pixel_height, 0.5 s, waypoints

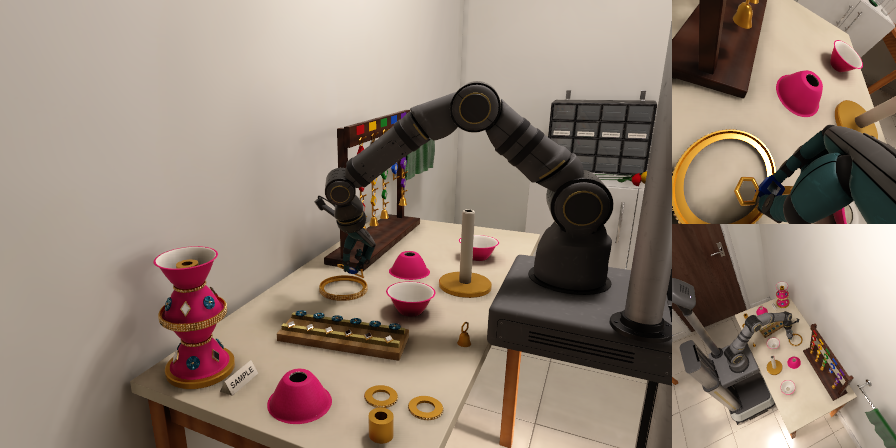R 26 467 1098, -31 95 -5, 83 30 47, 8, tips 13 23 105, 13 51 106, 5 37 55. Base. Camera 537, -1 31 95, 100 3 0

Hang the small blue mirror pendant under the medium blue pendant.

R380233103515525545492t501511497i502488496m500500498 B500500500
